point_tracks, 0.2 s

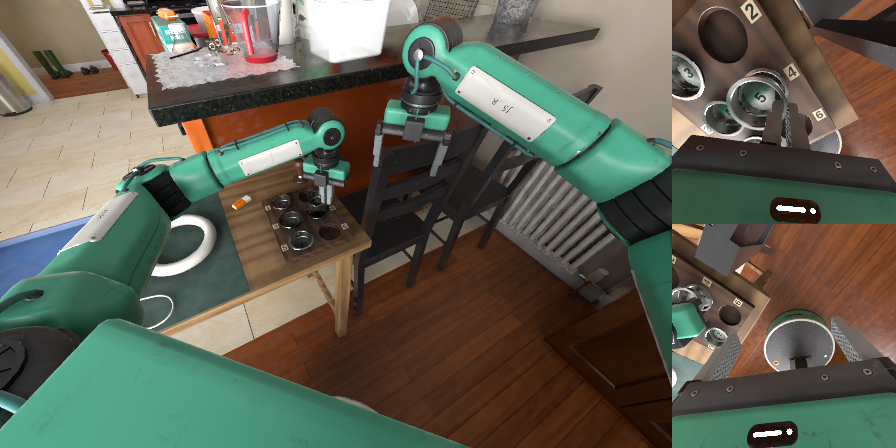R 147 -127 537, 0 68 73, 96 21 -20, 110. L -26 -72 710, -1 67 74, 94 26 -21, 6. Camera 560, 0 -68 -74
0: (417.3, 106.1, 0.449)
1: (373.9, 158.5, 0.550)
2: (435.4, 168.6, 0.524)
10: (325.3, 161.4, 0.621)
11: (330.3, 198.6, 0.707)
12: (321.6, 196.4, 0.713)

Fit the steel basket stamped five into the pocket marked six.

0: (417.4, 106.1, 0.449)
1: (373.9, 158.5, 0.550)
2: (435.4, 168.6, 0.524)
10: (334.1, 172.4, 0.594)
11: (336.7, 209.5, 0.681)
12: (329.7, 207.6, 0.685)
